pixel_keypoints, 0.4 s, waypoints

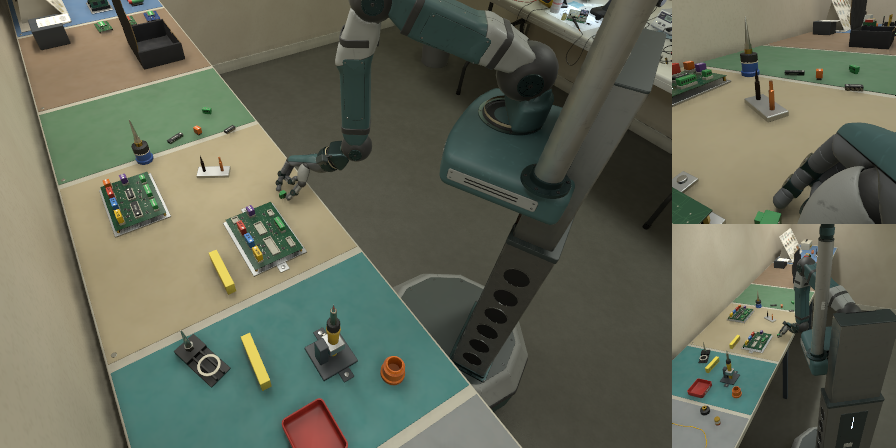R -137 -88 1187, -51 82 27, -66 -57 49, 16, tips 15 25 124, 15 69 126, 6 44 74. Base. Camera 849, 1 -66 -75

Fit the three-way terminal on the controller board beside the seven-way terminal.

R470392500451453502445446498t500507500i500489500m500500500 B500500500
